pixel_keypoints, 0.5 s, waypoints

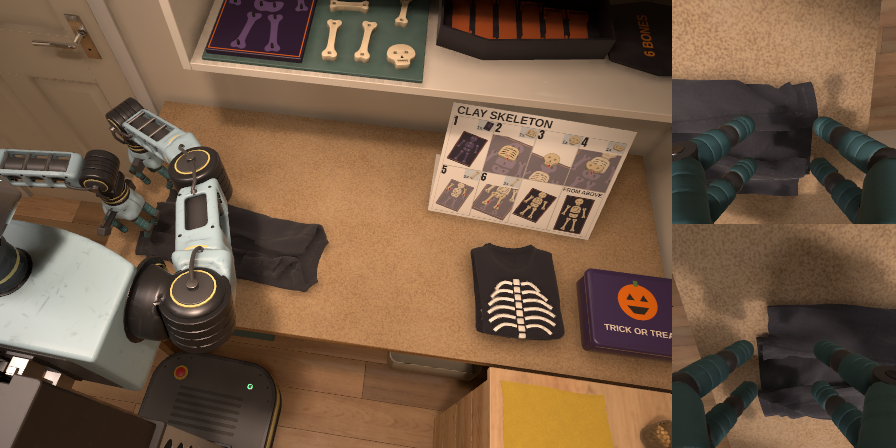R -440 -119 1243, 0 48 88, 97 22 -12, 44, tips 19 -30 131, 19 30 131, -19 30 131, -19 -30 131. L -470 1 1179, 0 48 88, -97 -22 12, 43, tips 18 30 131, 19 -29 131, -19 -30 131, -19 30 131. Base. Camera 1164, 0 -47 -88

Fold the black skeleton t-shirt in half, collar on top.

R322418567323452561348460561t500500500i500500500m500500500r500500500 L299490571303519565328529565t500500500i500500500m500500500r500500500 B500500500
